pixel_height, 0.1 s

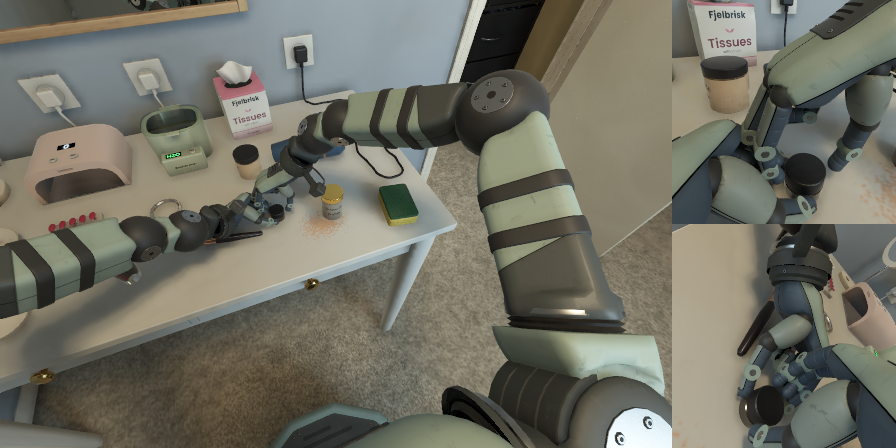R -127 510 434, 0 100 -1, -100 0 -3, 36, tips 13 16 104, 20 65 105, 5 64 105, -9 34 55. L -139 529 429, 74 65 17, 27 -7 -96, 15, tips 13 -20 104, 13 -58 105, 5 -37 53, -9 -36 47. Camera 541, 0 79 61, 100 0 0

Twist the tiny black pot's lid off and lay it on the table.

R276208027500500500503t500498500i500500500m500501501r500500501 L272214010500500500485t501488497i501511498m500500500r500500500
